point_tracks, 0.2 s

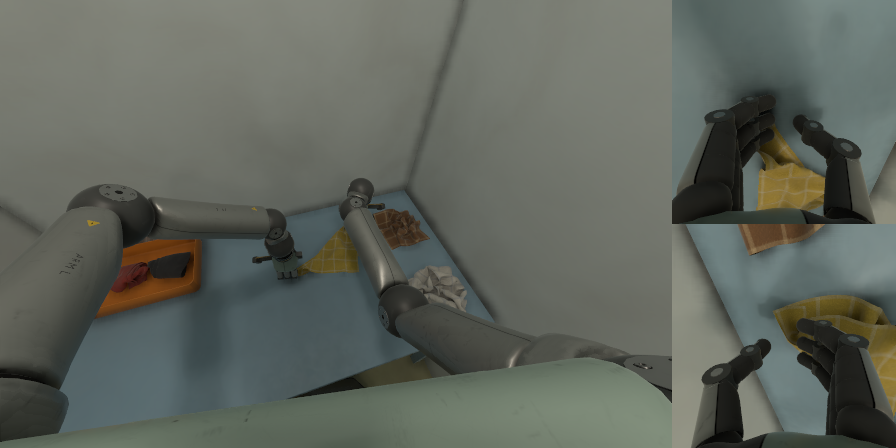R 62 -21 920, -4 31 95, 10 95 -30, 30, tips 0 -25 145, 23 23 147, 0 23 147, -23 23 147. L -166 147 859, -7 42 91, -9 -91 41, 20, tips 0 20 145, 23 -18 147, 0 -18 147, -23 -18 146. Base. Head -7 52. Camera 1590, 0 -62 -79
0: (355.2, 205.4, 0.806)
1: (350.7, 211.3, 0.927)
2: (352.3, 223.7, 0.912)
3: (0.000, -0.025, 0.145)
4: (0.023, 0.023, 0.147)
5: (0.000, 0.023, 0.147)
6: (-0.023, 0.023, 0.147)
10: (283.6, 254.7, 0.750)
11: (287.7, 259.4, 0.867)
12: (287.8, 270.5, 0.851)
13: (0.000, 0.020, 0.145)
14: (0.023, -0.018, 0.147)
15: (0.000, -0.018, 0.147)
16: (-0.023, -0.018, 0.146)
base: (0.000, 0.000, 0.000)
head: (-0.120, 0.902)

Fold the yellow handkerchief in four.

0: (355.7, 209.5, 0.779)
1: (351.1, 215.5, 0.901)
2: (352.7, 228.5, 0.885)
10: (283.7, 254.9, 0.750)
11: (287.6, 259.5, 0.867)
12: (287.8, 270.7, 0.851)
13: (0.000, 0.019, 0.145)
16: (-0.023, -0.019, 0.147)
head: (-0.117, 0.901)
